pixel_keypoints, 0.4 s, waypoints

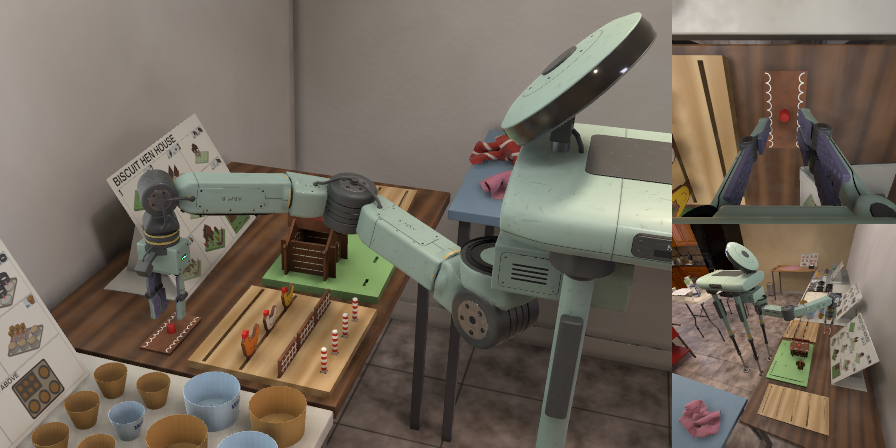R -323 163 1599, 0 90 45, -94 -15 29, 36. Base. Camera 926, 1 -89 -45

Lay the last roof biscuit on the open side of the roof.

R330568511348650511322643510 B500500500
